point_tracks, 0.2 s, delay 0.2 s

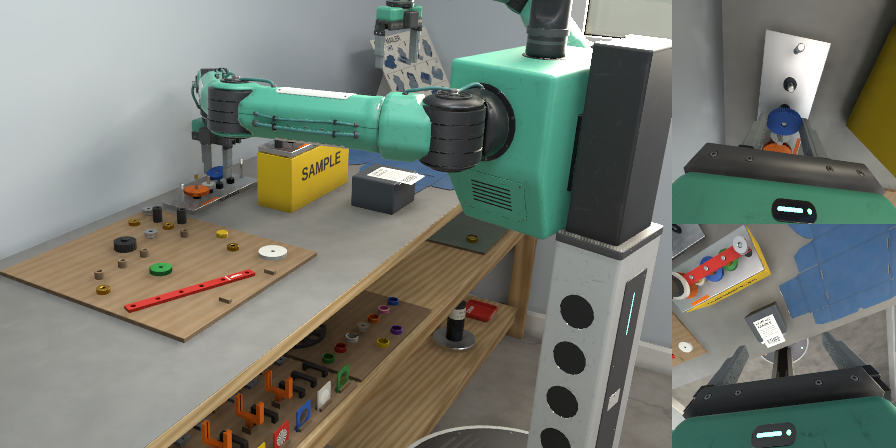R 141 -380 1765, -3 93 38, 69 -26 68, 110. L -283 -127 1820, -3 92 39, 87 21 -45, 46. Base. Camera 1496, 3 -93 -38
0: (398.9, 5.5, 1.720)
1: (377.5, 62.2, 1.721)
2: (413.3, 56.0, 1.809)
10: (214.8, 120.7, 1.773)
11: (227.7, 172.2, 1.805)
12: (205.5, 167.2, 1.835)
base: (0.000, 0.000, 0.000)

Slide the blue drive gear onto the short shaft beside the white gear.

0: (398.7, 5.5, 1.720)
1: (377.4, 62.2, 1.721)
2: (413.1, 56.1, 1.809)
10: (214.9, 123.7, 1.776)
11: (226.1, 174.7, 1.810)
12: (207.1, 170.4, 1.835)
